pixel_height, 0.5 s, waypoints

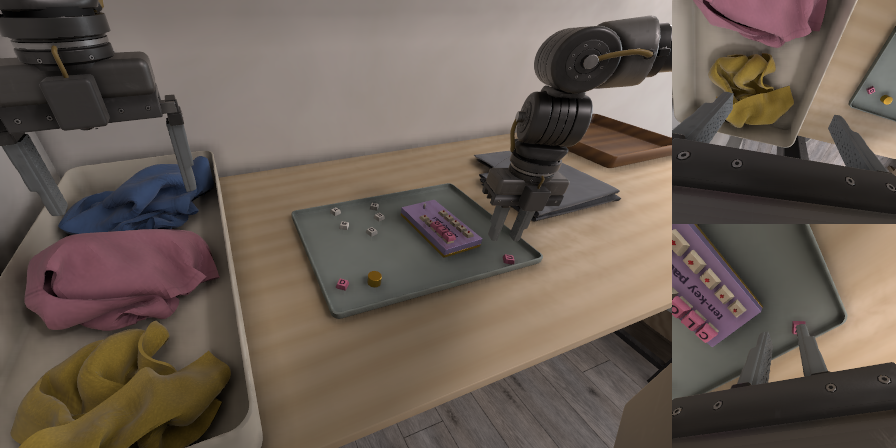R 312 363 471, -1 100 0, 100 1 0, 29. L -215 171 292, 0 100 0, 91 0 41, 110. Camera 423, 1 59 81, 100 -1 0

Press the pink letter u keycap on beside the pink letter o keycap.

R513243043500511499501 L124188252
